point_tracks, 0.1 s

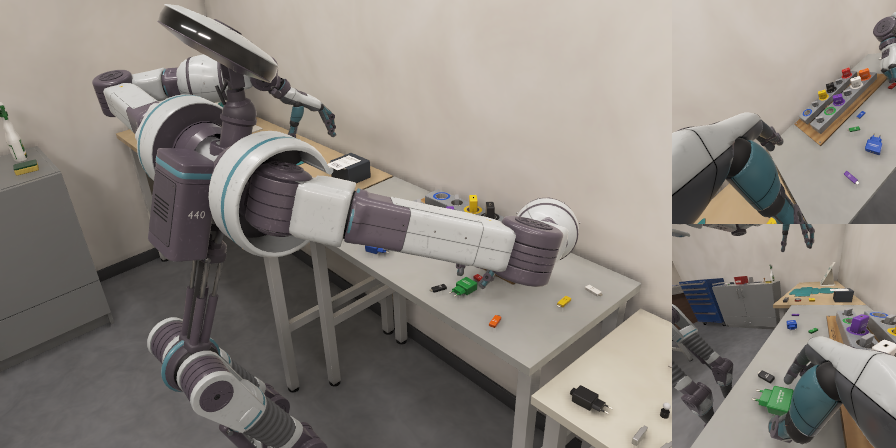R 377 142 1623, -38 92 13, -60 -35 72, 37, tips 21 19 153, 21 97 154, 9 55 93. L -79 -281 1880, 9 86 50, -92 26 -29, 119, tips 22 14 152, 30 -130 154, 6 -130 154. Base. Camera 1008, -9 -86 -50
0: (489.3, 234.9, 1.608)
1: (479.3, 278.9, 1.603)
2: (463.6, 270.4, 1.644)
3: (0.021, 0.019, 0.153)
4: (0.021, 0.097, 0.154)
5: (0.009, 0.055, 0.093)
10: (306.0, 98.9, 1.820)
11: (289.9, 140.0, 1.860)
12: (330.3, 130.4, 1.900)
13: (0.022, 0.014, 0.152)
14: (0.030, -0.130, 0.154)
15: (0.006, -0.130, 0.154)
base: (0.000, 0.000, 0.000)

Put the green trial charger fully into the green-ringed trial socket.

0: (487.2, 238.8, 1.621)
1: (477.3, 282.4, 1.616)
2: (461.7, 273.9, 1.657)
3: (0.021, 0.018, 0.153)
5: (0.009, 0.055, 0.092)
10: (306.1, 99.0, 1.821)
11: (289.9, 140.2, 1.860)
12: (330.4, 130.6, 1.901)
